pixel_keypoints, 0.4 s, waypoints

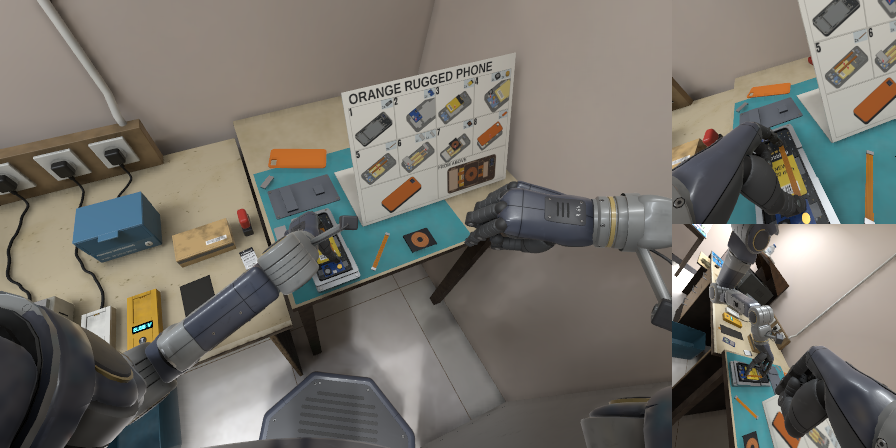R 204 24 442, -37 27 89, -88 -41 -24, 0, tips 21 44 80, 17 48 124, 6 43 74, -10 40 66, -22 39 60. L -19 38 660, 39 37 84, 38 77 -51, 56, tips 16 0 124, 15 -95 125, 7 -45 62, -10 -43 56, -22 -42 51. Base. Head 6 56. Camera 602, 0 -56 -83

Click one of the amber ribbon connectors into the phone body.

R717486500t500500500i500500500m500499500r500500500l500500500 L464493497496540503486507492t499498502i500503502m500501504r500501503l500501503 B500500500 E499500
